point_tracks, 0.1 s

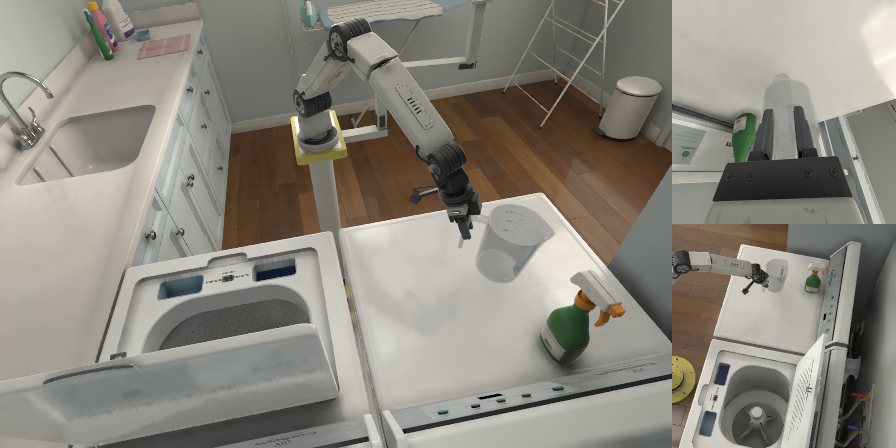R 294 12 859, 40 73 55, 37 -68 63, 22. Camera 773, -10 -71 -70
0: (453.8, 186.4, 0.792)
1: (464.6, 234.9, 0.846)
2: (467.4, 222.0, 0.872)

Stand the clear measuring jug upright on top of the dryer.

0: (476.1, 189.9, 0.799)
1: (489.5, 234.8, 0.853)
2: (490.7, 228.6, 0.866)
